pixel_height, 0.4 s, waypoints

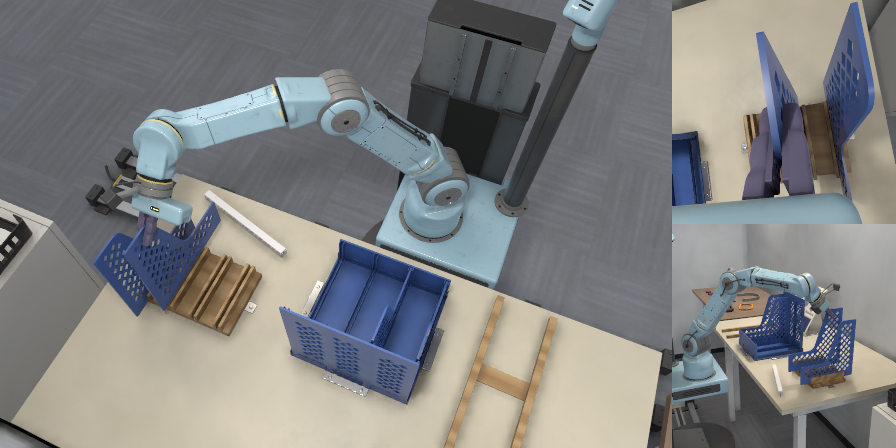R -369 968 550, -27 70 -66, -91 3 40, 3. Base. Camera 1252, -1 86 51, 100 1 0

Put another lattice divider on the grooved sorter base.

R205212370501500501497 B500500500
